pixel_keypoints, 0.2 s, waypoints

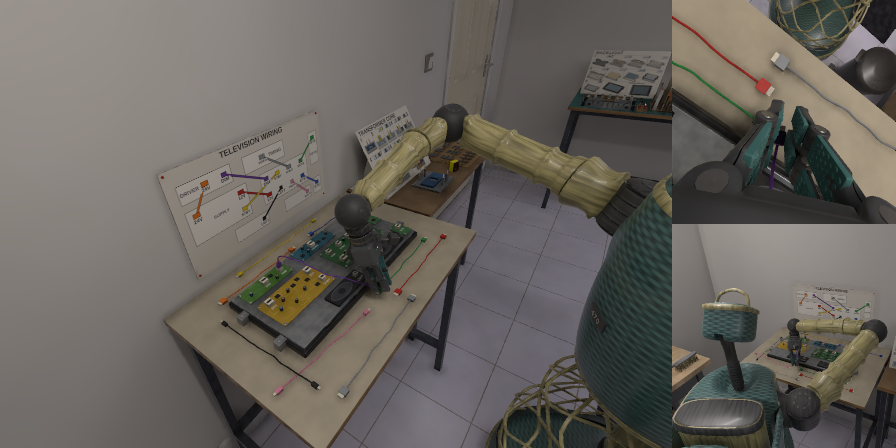R 120 160 924, 35 82 45, -29 55 -78, 13. Base. Camera 718, -7 -83 -55

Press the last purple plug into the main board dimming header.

R521497497533548496530557505 B500500500
